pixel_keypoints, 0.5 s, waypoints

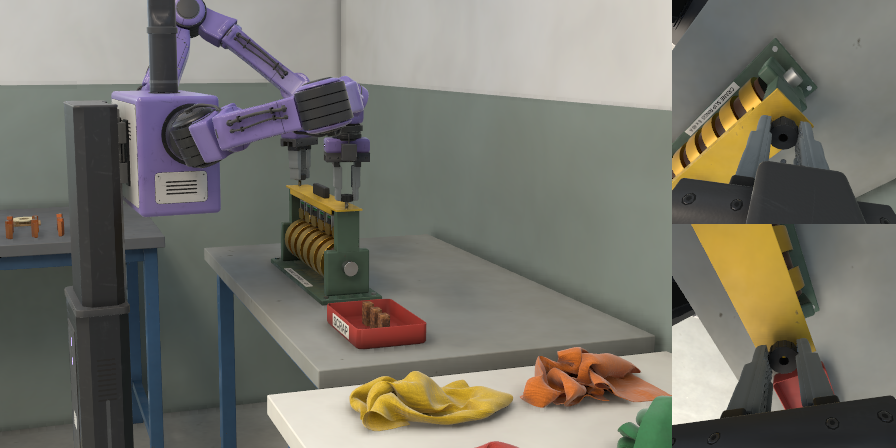R 23 -64 2100, 0 98 17, 99 -2 12, 27. L -92 -127 2458, 1 99 17, 58 -14 80, 27. Base. Camera 1356, 0 -98 -17

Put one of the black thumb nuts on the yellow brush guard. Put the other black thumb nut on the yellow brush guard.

R510381501501462501518462501 L463360501468430499459432502 B500500500
